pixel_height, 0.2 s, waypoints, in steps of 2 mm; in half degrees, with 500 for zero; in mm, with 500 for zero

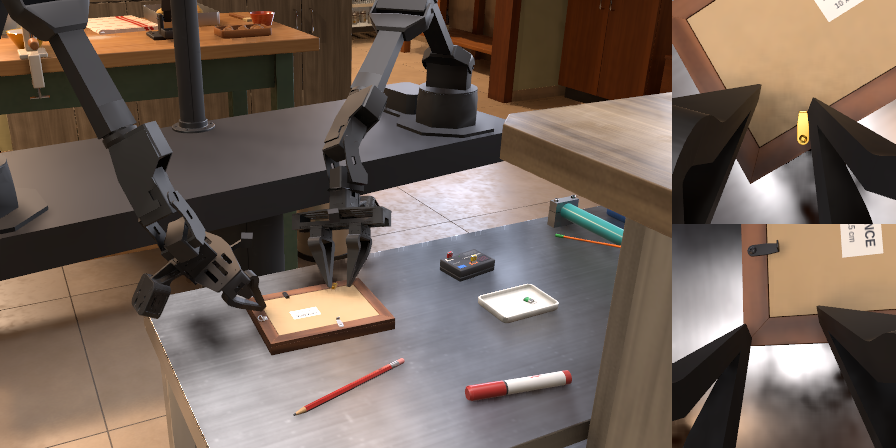R -120 508 904, 49 81 30, 52 0 -85, 40. L 7 503 956, -1 83 -55, -90 24 37, 29. Camera 1257, 0 40 92, 100 0 0

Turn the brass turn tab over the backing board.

R250298375500500500499 L343279377501487506499
